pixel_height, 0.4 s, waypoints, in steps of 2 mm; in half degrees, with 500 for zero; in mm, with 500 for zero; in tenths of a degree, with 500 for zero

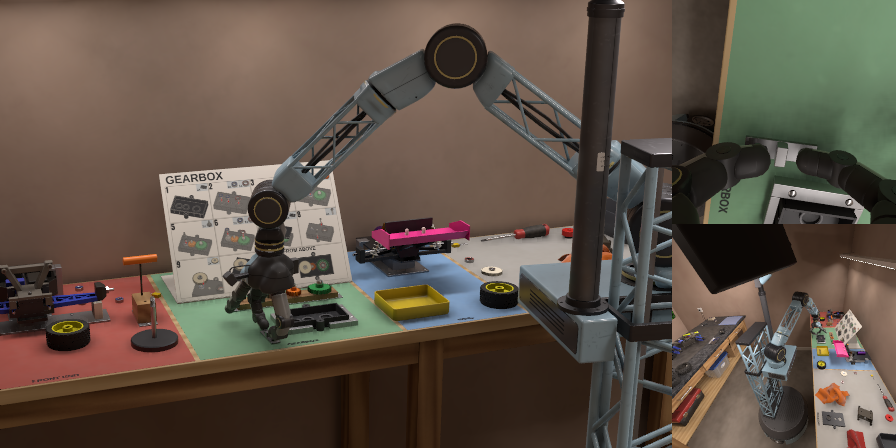R -136 826 1958, -2 100 4, -51 -5 86, 21, tips 0 -24 158, 30 124 158, 0 21 160, -30 124 158. Base. Camera 1720, 0 29 96, 100 0 0

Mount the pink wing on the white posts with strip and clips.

R268331447500500500489t500506500i500502499m500494500r500501499
